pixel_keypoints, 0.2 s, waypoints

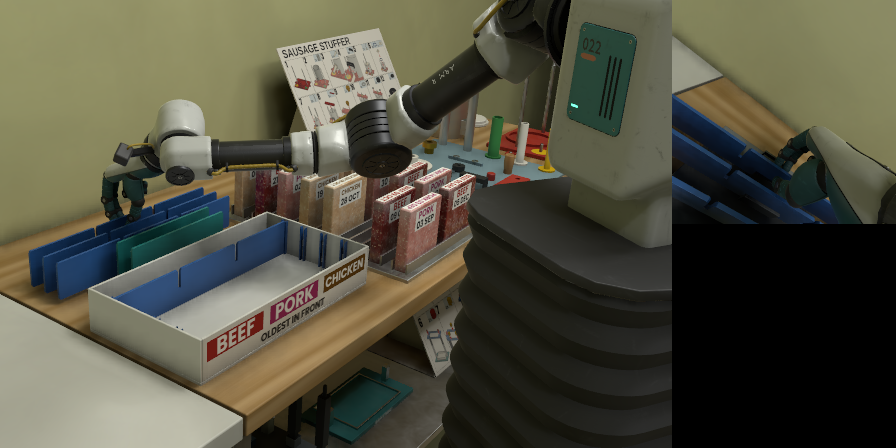R -363 -8 1448, -13 89 43, -81 -34 47, 12, tips 15 33 124, 24 60 125, 6 60 126, -10 40 66, -21 39 60. Base. Camera 638, 6 -92 -39

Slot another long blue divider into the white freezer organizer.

R292394501297496500283485501t500500500i500501500m500500500r500500499l500500500
